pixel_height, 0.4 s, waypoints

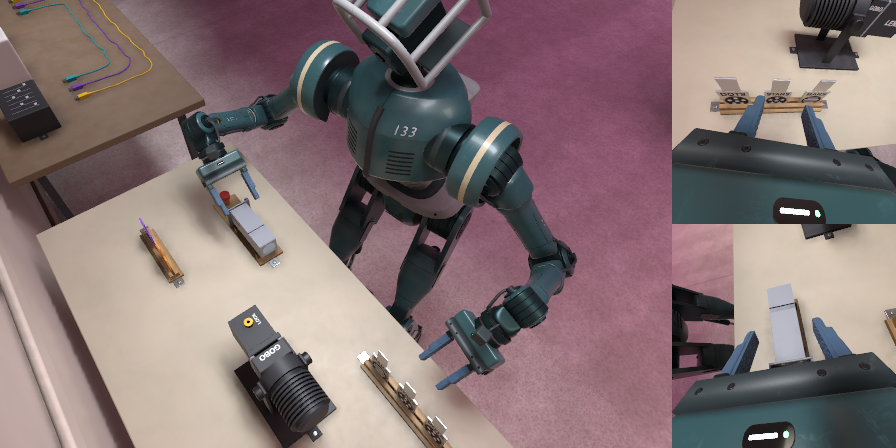R -241 895 751, 46 66 -60, -79 -1 -61, 76. L 188 883 322, -71 63 -32, -41 0 91, 52. Base. Camera 1008, 0 79 61, 100 0 0

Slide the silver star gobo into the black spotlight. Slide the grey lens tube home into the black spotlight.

R244213078500501500500 L420379110501476497500 B500500500
